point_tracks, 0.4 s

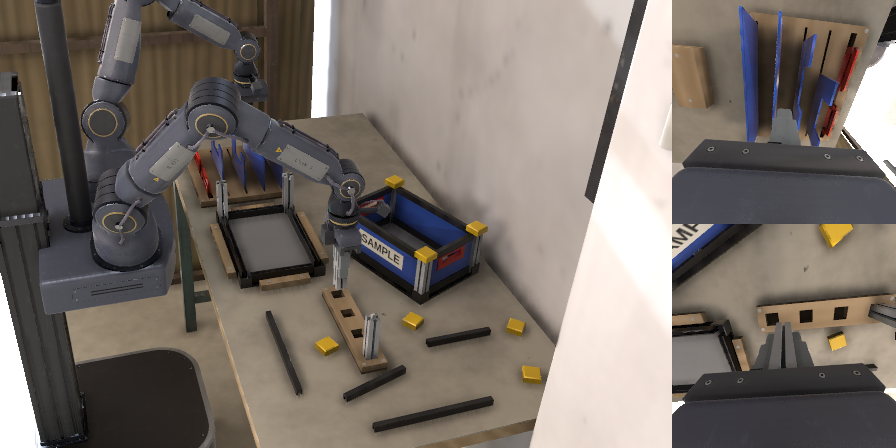R 10 97 1683, -4 84 54, 31 53 -79, 24. L -248 -280 2143, -5 84 54, -94 14 -30, 0. Base. Camera 1086, 4 -84 -54
0: (342.3, 221.3, 1.618)
1: (336.6, 261.6, 1.701)
2: (342.9, 273.0, 1.666)
10: (245.5, 82.6, 2.078)
11: (242.7, 123.1, 2.141)
12: (249.7, 122.4, 2.146)
base: (0.000, 0.000, 0.000)

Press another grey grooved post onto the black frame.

0: (327.2, 201.3, 1.692)
1: (323.8, 243.6, 1.765)
2: (326.4, 248.4, 1.749)
10: (245.4, 82.6, 2.078)
11: (242.6, 123.1, 2.141)
12: (249.7, 122.4, 2.147)
